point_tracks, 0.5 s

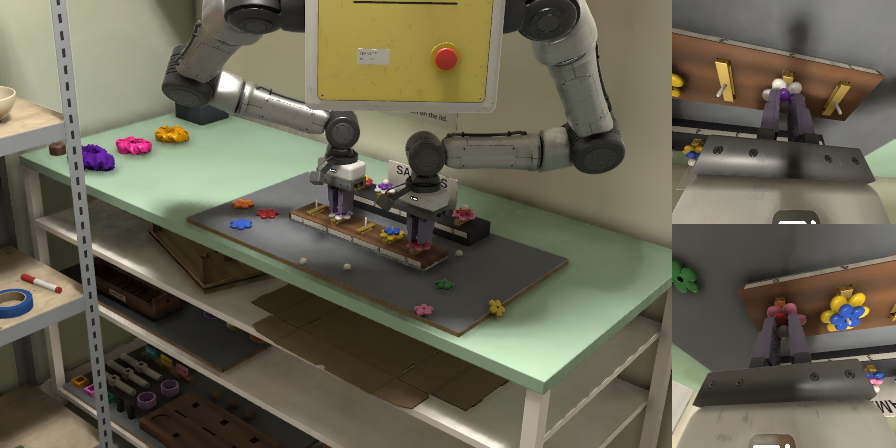R 170 21 1841, -2 91 41, -75 -28 59, 14. L 11 -42 1968, -1 91 41, -75 -27 60, 14. Base. Camera 836, 1 -91 -41
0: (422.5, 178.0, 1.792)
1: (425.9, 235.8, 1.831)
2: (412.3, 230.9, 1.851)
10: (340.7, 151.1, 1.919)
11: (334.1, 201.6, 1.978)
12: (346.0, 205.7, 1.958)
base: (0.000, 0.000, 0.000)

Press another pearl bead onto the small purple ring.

0: (422.6, 176.4, 1.791)
1: (423.5, 233.3, 1.833)
2: (415.4, 230.4, 1.846)
10: (340.7, 150.9, 1.919)
11: (336.5, 202.2, 1.974)
12: (343.5, 204.6, 1.962)
